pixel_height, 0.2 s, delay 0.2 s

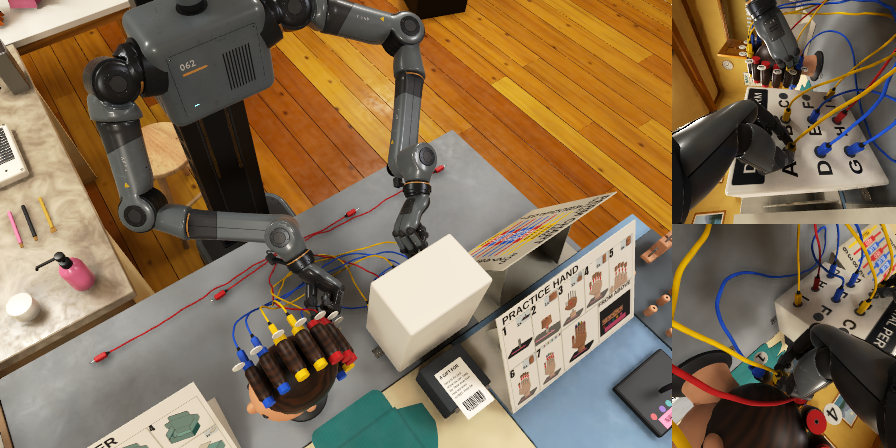R -42 1054 406, 2 35 -94, 89 42 17, 0, tips 10 34 123, 24 53 125, 6 45 63, -14 43 56. L 184 1015 561, 44 67 -59, 66 20 72, 0, tips 17 -36 123, 24 -58 124, 6 -45 64, -14 -43 56. Camera 1196, -1 84 54, 100 1 0

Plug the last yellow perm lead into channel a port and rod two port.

R324324144499500500500t509524491i498477488m500500500r500499501 L422254182500499499500t502478491i498522490m500500500r500500500
